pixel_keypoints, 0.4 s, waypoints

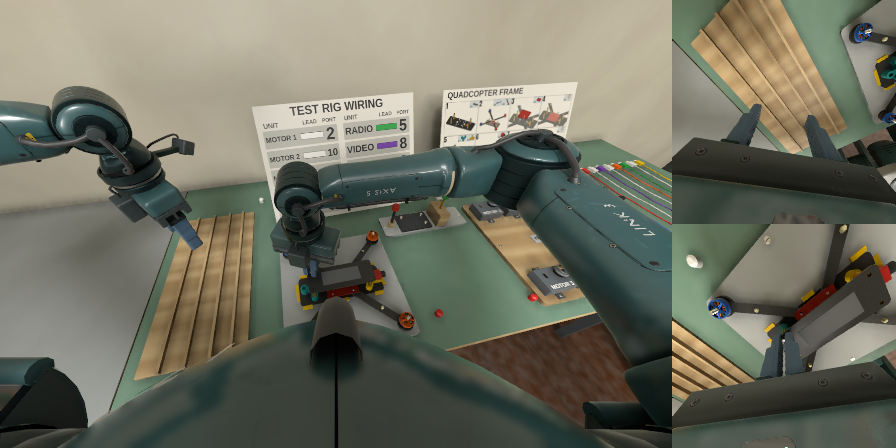R -52 93 463, 0 67 74, 96 20 -18, 5. L -286 17 420, 0 66 75, 81 44 -38, 62. Base. Head 0 48. Camera 472, 0 -67 -74

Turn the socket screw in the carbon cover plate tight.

R468510499473560508475572491 B500500500
